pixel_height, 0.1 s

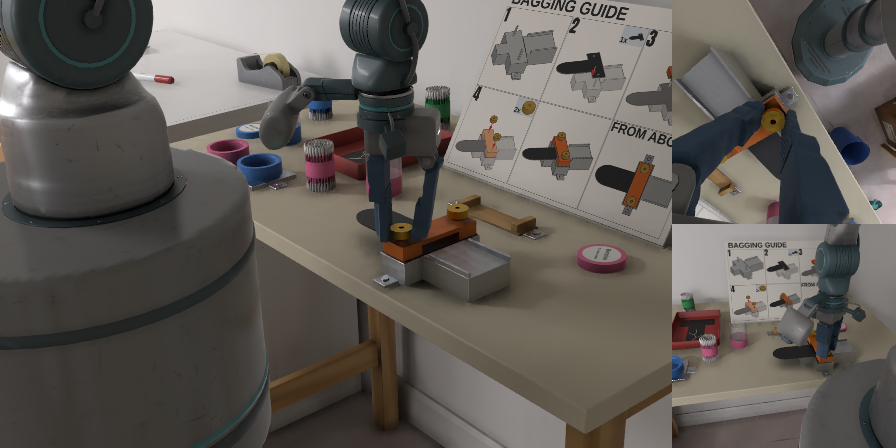R 41 450 1007, 0 100 -1, -97 0 25, 26. Camera 514, -2 40 92, 100 6 0

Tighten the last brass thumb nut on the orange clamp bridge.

R392226063500559499489
